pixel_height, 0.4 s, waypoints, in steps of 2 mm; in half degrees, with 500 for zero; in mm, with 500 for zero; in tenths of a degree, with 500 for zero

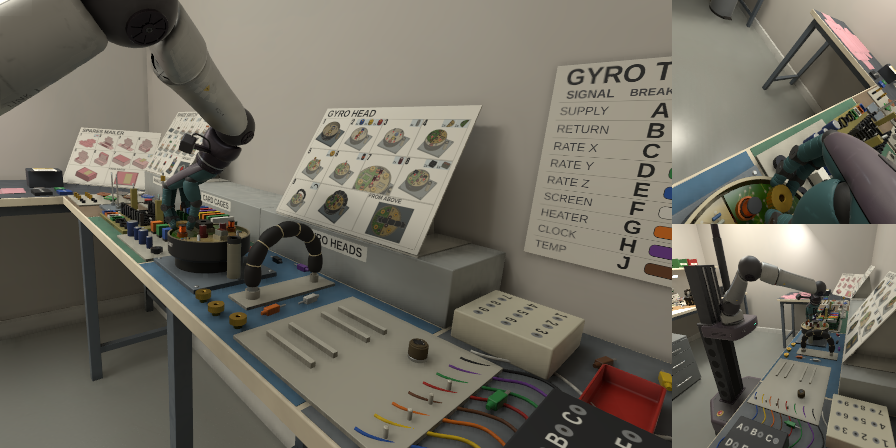R -310 188 770, 0 100 0, -95 0 32, 17, tips 15 30 124, 24 63 125, 6 62 125, -10 43 56, -22 42 51. Base. Camera 1081, 1 21 98, 100 -7 0

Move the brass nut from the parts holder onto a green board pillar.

R182222446500500500514t500493500i500507500m501508500r500498502l501499503 B500500500
